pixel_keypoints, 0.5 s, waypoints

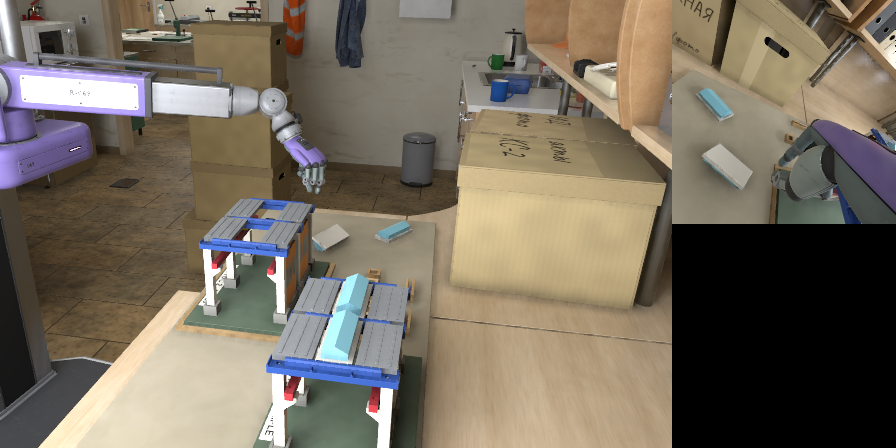R -60 -92 1483, -4 90 44, 86 26 -45, 0, tips 16 41 123, 15 64 122, 6 38 87, -9 31 78, -19 32 70. Base. Camera 673, 2 -92 -38

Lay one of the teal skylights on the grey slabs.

R490438495476483519489497514t499476499i500515501m500498500r500500499l500500501
